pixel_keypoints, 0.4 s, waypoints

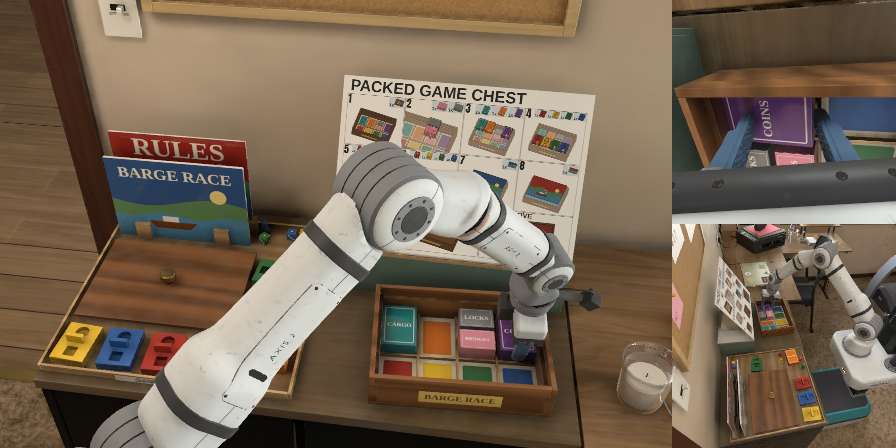R 305 189 1278, 3 59 80, -9 80 -59, 57. Base. Camera 1007, 0 -77 -64

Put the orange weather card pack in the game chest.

R675579479656613479666669479 B500500500
